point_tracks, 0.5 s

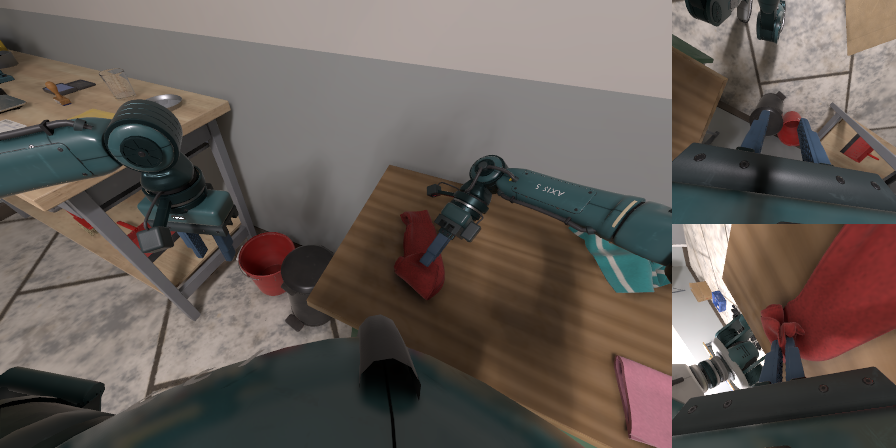R 196 76 538, -52 83 20, 53 13 84, 6. L -206 46 428, 0 68 74, -99 -9 8, 40. Base. Camera 1294, 0 -68 -73
0: (461.8, 211.6, 0.514)
1: (425.3, 258.7, 0.527)
2: (428.1, 258.9, 0.549)
10: (182.5, 196.9, 0.340)
11: (196.9, 248.4, 0.431)
12: (230.7, 251.9, 0.426)
base: (0.000, 0.000, 0.000)

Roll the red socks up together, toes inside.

0: (461.4, 217.3, 0.542)
1: (426.3, 261.1, 0.546)
2: (427.7, 261.9, 0.563)
10: (182.7, 196.9, 0.340)
11: (197.1, 248.4, 0.431)
12: (230.9, 251.9, 0.426)
